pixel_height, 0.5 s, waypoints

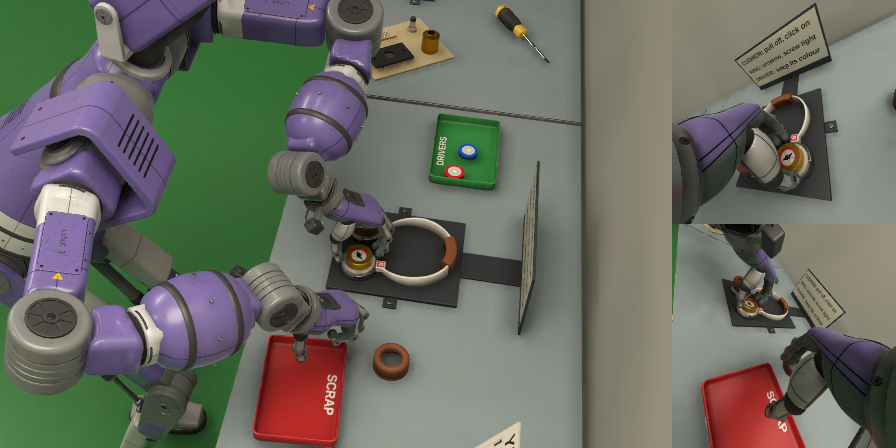R 21 1192 877, 0 100 0, 82 0 58, 71, tips 15 4 124, 24 90 125, 6 90 126, -10 40 66. L 76 1227 1091, 0 100 0, -95 0 -31, 52, tips 15 -13 124, 24 -81 125, 7 -80 125, -10 -42 59. Base. Camera 1274, 2 73 68, 100 -3 0

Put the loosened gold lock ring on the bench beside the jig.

R325341082500500500501t500500500i500501500m500501500r500500499 L359249050501623500499t500500500i500501500m500499500r500501507 B500500500
